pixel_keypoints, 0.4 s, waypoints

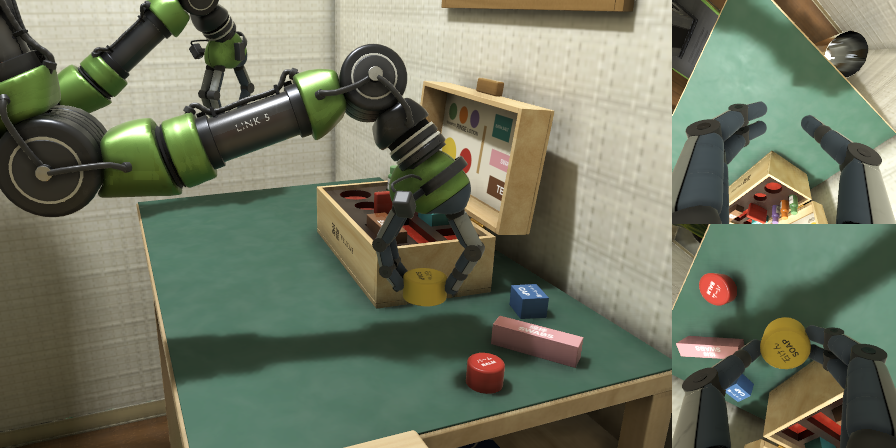R 107 65 733, 2 94 34, -92 -12 38, 44, tips 0 -30 145, 12 30 147, -12 31 146. L -205 -214 1196, 0 94 34, 58 -28 77, 36, tips 0 27 145, 12 -26 146, -12 -26 146. Base. Camera 397, 0 -94 -34

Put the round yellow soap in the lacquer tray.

R563364515581515520541508509t500508498i500492498m500493499 L390238500405331502382337498t500500500i500500500m500500500 B500500500
